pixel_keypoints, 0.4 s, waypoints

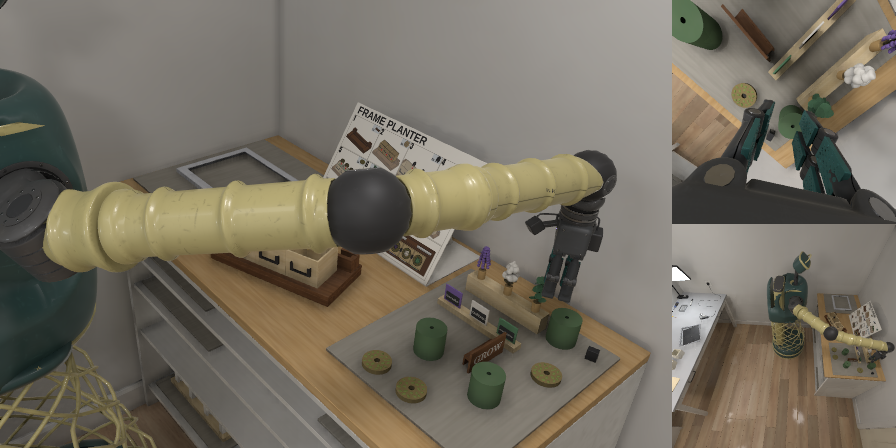R 419 112 1287, -6 85 53, 33 -49 81, 36. Base. Camera 915, 4 -85 -53

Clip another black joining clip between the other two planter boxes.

R779542491759632492765609490 B500500500
